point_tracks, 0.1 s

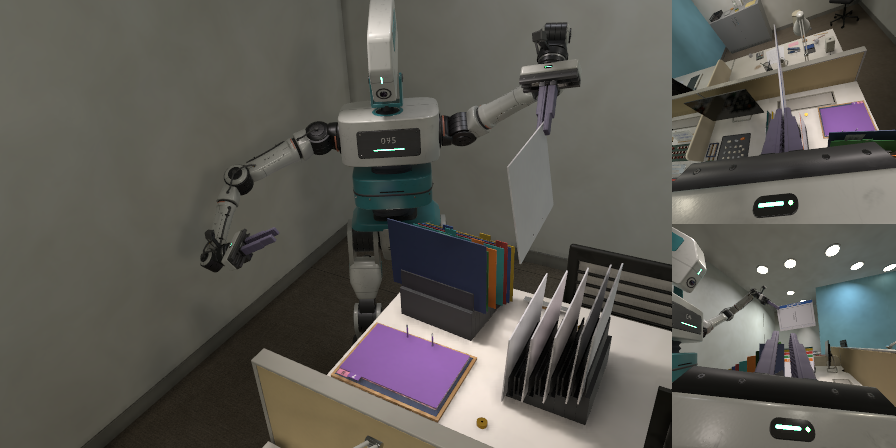R -187 34 1637, 79 -32 -52, -20 67 -72, 20. L 473 -218 1276, -23 92 -31, -83 -1 56, 3. Base. Camera 1891, -11 -86 -50
0: (242.2, 246.8, 1.699)
1: (273.1, 230.0, 1.651)
2: (269.2, 239.2, 1.622)
10: (548.2, 83.1, 1.314)
11: (537.4, 128.0, 1.283)
12: (547.8, 127.2, 1.270)
base: (0.000, 0.000, 0.000)

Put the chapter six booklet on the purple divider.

0: (240.2, 238.4, 1.686)
1: (273.0, 220.3, 1.650)
2: (269.3, 227.9, 1.617)
10: (530.0, 78.8, 1.314)
11: (516.5, 122.7, 1.282)
12: (525.4, 121.9, 1.270)
